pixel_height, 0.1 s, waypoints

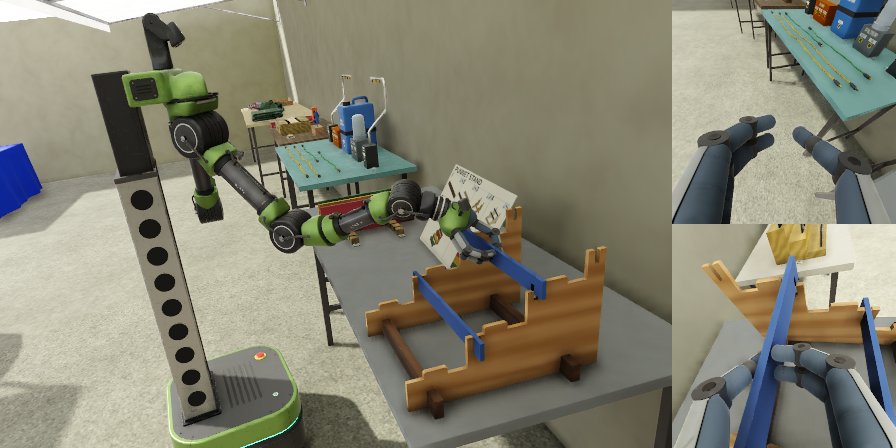R 289 468 940, 48 61 -63, -87 21 -45, 2, tips 0 -23 146, 12 -4 135, -12 -4 134. L -531 420 2191, 16 57 80, 98 0 -19, 19, tips 0 18 146, 12 -18 146, -12 -17 147. Base. Camera 692, -4 35 94, 99 12 0

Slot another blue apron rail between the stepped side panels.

R490261213500500500498t500529487i500484487m500484487 L235157272500500500499t500500500i500500500m500500500 B500500500
